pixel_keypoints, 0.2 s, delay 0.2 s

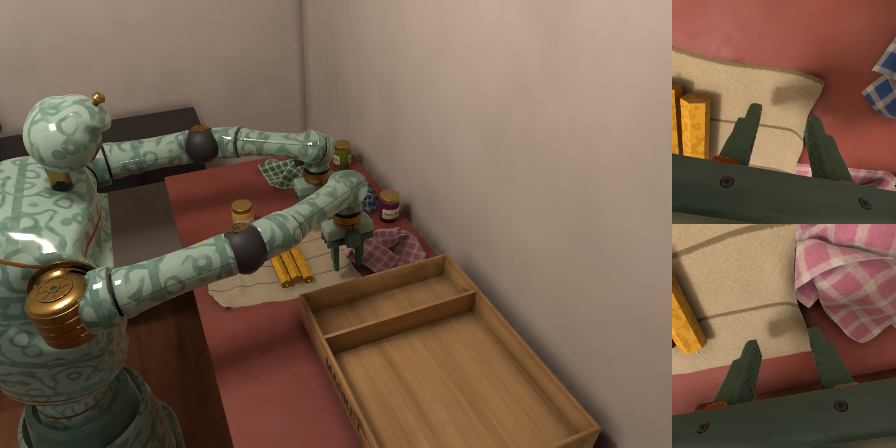R 27 91 1318, 2 81 58, 93 -22 28, 46. L -47 -17 1460, 1 80 60, 94 -21 27, 42. Base. Camera 906, -1 -80 -60

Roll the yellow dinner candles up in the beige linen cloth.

R510497501499562502522553501 L480434502492487502470494502 B500500500
